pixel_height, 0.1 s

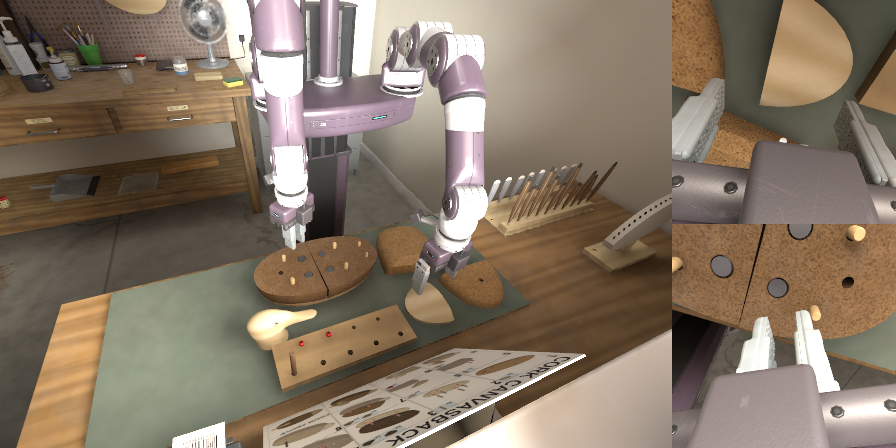R -80 523 542, 0 100 0, -61 0 -80, 21. L 251 555 457, 1 100 1, -87 1 -49, 94. Base. Camera 644, 3 65 76, 100 -4 0

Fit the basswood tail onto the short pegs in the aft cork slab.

R294239121500500500500 L430284086499506500500 B500500500
